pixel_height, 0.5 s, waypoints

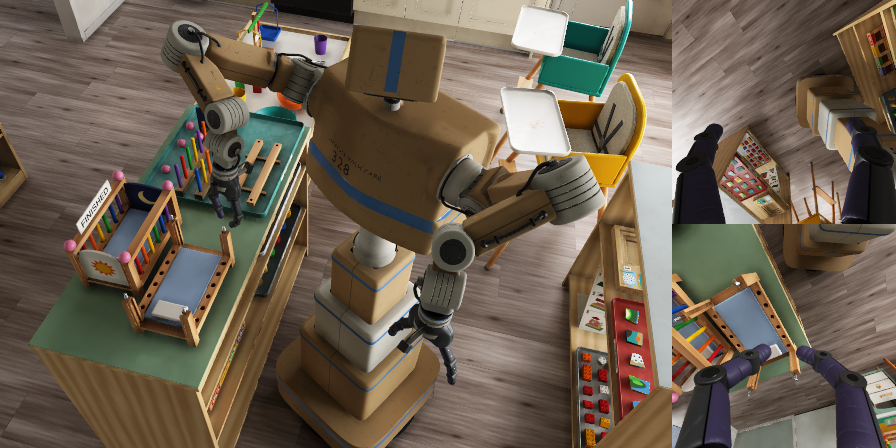R -239 1112 966, -8 99 -9, 73 -1 -68, 25, tips 0 -22 146, 0 21 147. L 206 1025 546, 0 100 0, -72 0 69, 126, tips 0 75 146, 0 -74 147. Base. Camera 1439, 3 76 65, 100 -4 0

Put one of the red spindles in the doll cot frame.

R188191268493499508501i500499500 L420353414500500500500 B500500500
